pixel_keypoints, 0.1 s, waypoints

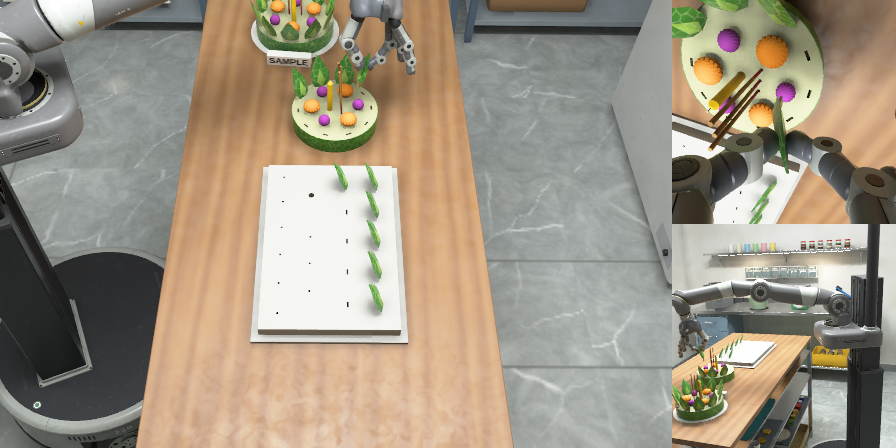R 68 -361 1681, -13 77 62, 96 -6 28, 2, tips 0 -16 175, 30 95 177, 0 10 178, -30 94 176. Base. Camera 1293, 1 -60 -80

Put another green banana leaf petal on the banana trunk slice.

R534172524529249522534247523t500507497i500500500m500489495
